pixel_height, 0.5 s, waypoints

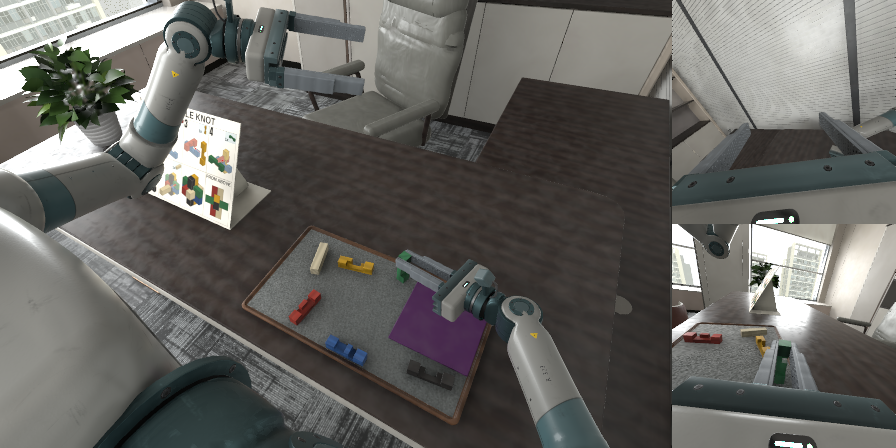R 109 665 522, -68 17 71, 73 0 69, 21. L 15 240 603, 98 21 -2, -7 21 -98, 128. Base. Camera 746, -5 72 70, 100 8 0

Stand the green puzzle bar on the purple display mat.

R405259082500500500515 L356057506500500500500 B500500500
